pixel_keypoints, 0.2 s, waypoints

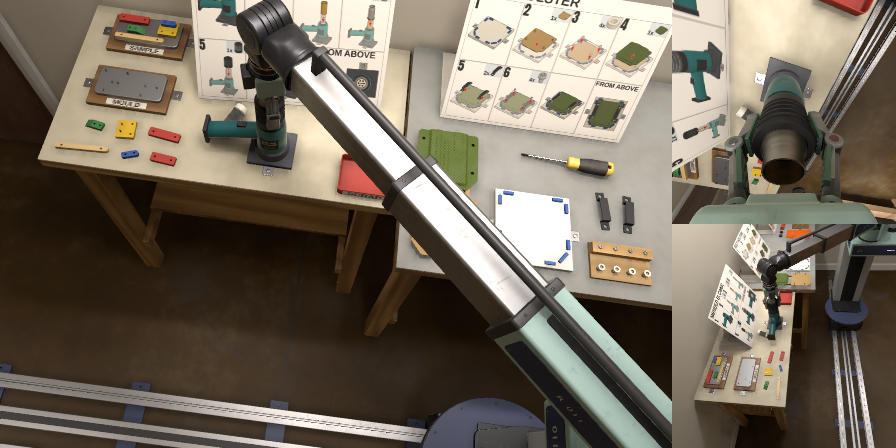R -130 -227 1075, -7 39 92, 21 91 -37, 57. Base. Camera 1860, 7 -39 -92

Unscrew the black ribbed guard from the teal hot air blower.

R431269499421314491447342506 B500500500
